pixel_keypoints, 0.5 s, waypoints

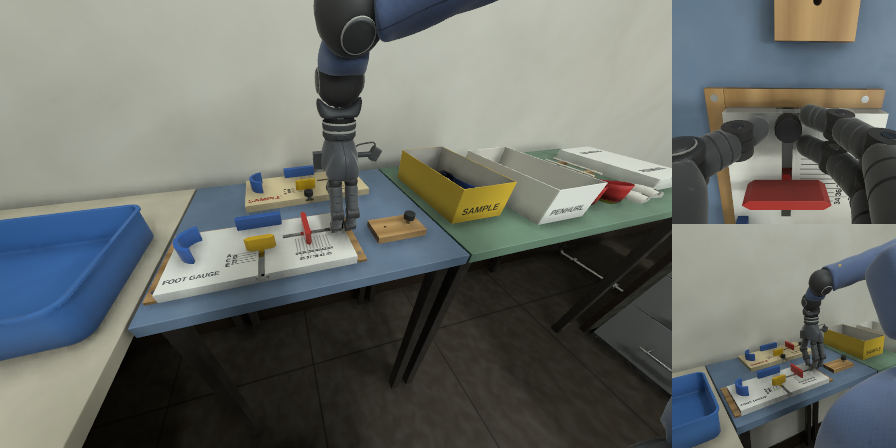R 6 -14 510, 0 81 59, 21 57 -79, 25, tips 0 -25 177, 15 23 178, -15 23 178. Base. Camera 334, 0 -81 -59

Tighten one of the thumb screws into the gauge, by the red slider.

R501414496493487475508493522t500500500i500499500m500499500 B500500500
